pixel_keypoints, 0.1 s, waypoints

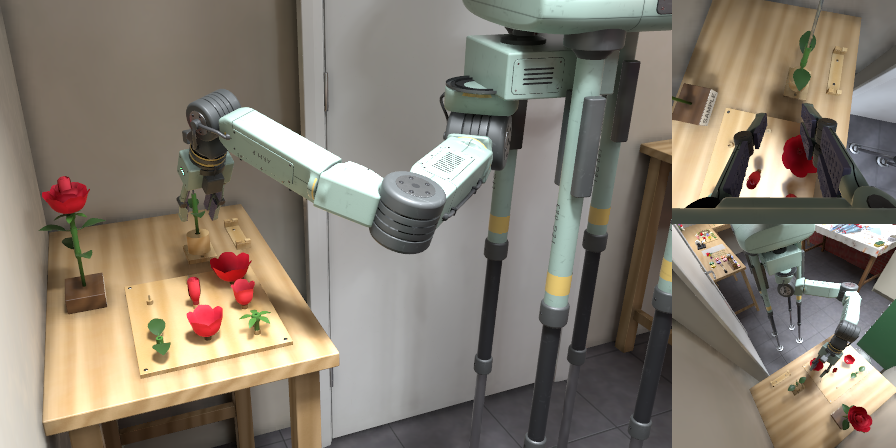R -263 -28 1265, -27 61 75, 84 -23 49, 43. Base. Camera 635, -1 -91 -41

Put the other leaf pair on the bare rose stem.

R360435464337508465372496467 B500500500
